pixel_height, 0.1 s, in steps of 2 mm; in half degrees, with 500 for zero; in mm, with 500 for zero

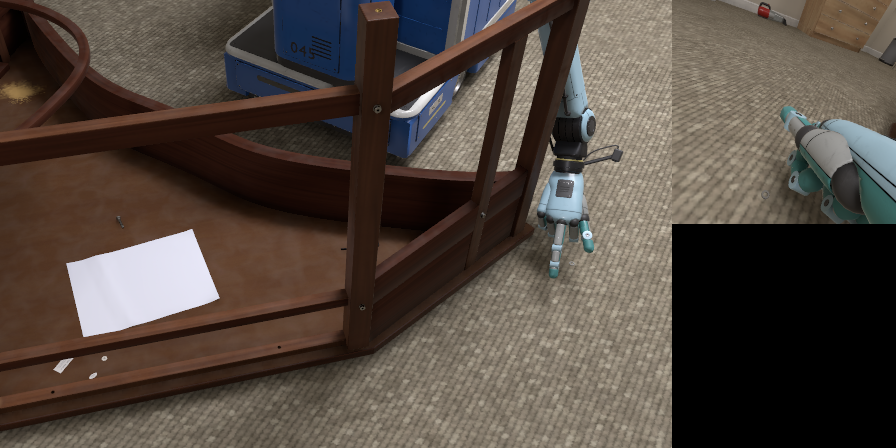R 550 1242 1142, 21 97 -11, -39 -2 -92, 0, tips 66 124 88, 24 50 75, 5 183 121, -12 45 70, -28 44 65. Camera 1287, 2 72 69, 100 -2 0

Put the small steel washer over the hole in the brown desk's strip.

R566244022497498501500t500500500i500500500m500500500r500500500l500499501
